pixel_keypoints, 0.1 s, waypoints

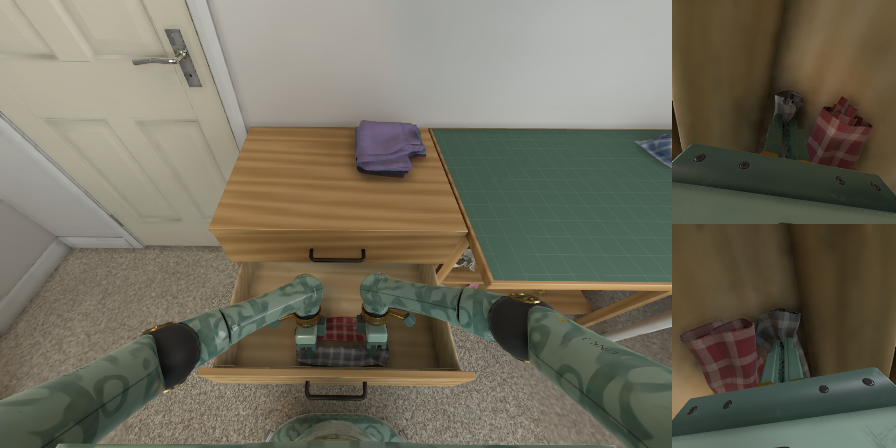R 98 345 686, -1 91 42, -1 42 -91, 4. L -71 348 683, 0 90 43, 1 -43 90, 6. Base. Head 0 52. Camera 1282, 0 -62 -78

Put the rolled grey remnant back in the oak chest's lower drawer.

R537636500534677506535693493 L471638500474679505473695494 B500500500 E500500
